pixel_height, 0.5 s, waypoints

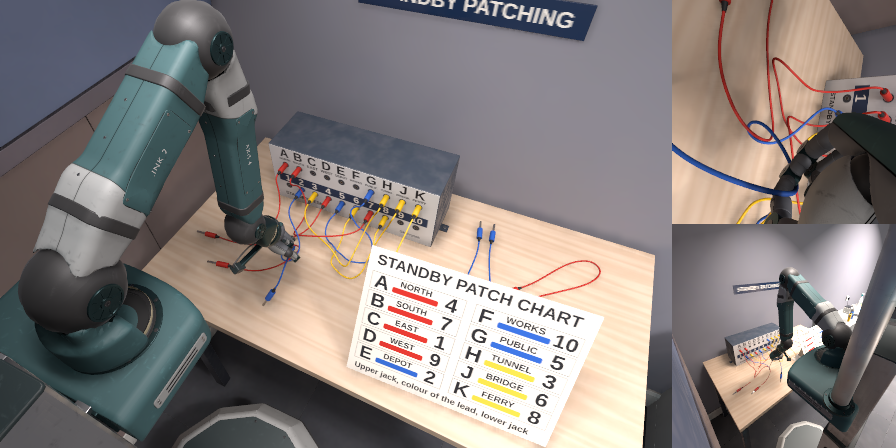R -129 842 630, 58 82 -7, -31 29 90, 0, tips 17 38 106, 20 47 107, 7 45 63. Base. Camera 963, -3 76 65, 100 5 0

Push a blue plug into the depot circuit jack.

R304264099508511500500t501508496i501492494m500500500 B500500500
